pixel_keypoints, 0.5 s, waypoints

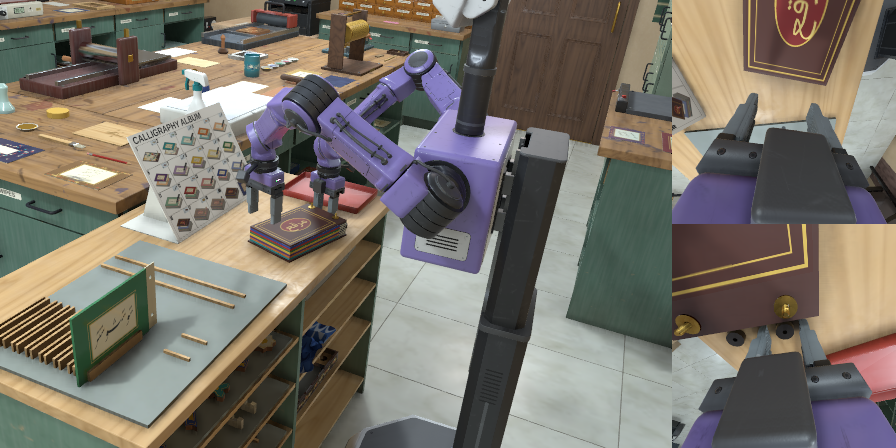R -33 -32 1882, -9 90 43, -76 -34 55, 42. L -182 -28 1612, -5 88 47, 76 34 -55, 71. Base. Camera 1614, 8 -90 -44

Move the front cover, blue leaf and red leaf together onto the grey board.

R500405475503469474488460472 L427443512439516511415497511 B500500500
